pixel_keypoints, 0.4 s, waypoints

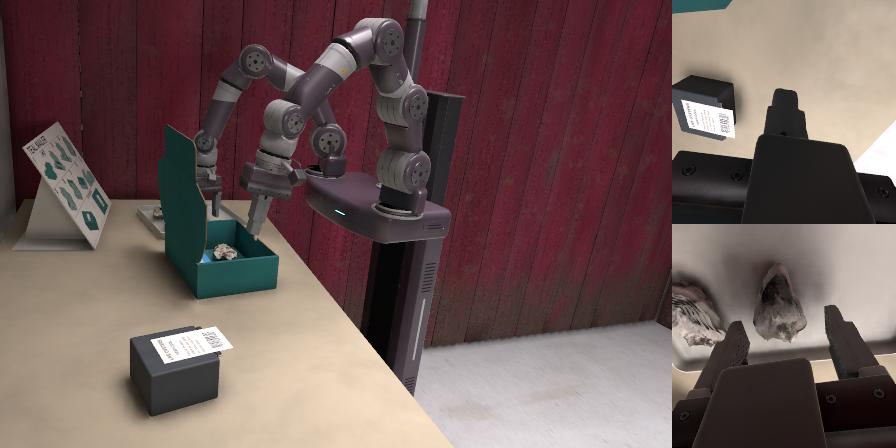R -408 -31 1594, -11 95 30, 78 -10 62, 73. L -165 7 1044, -30 93 20, 82 15 55, 0. Base. Camera 551, 11 -95 -30

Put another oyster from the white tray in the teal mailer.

R367440507350498508380494506 L434418500423504502411502499 B500500500
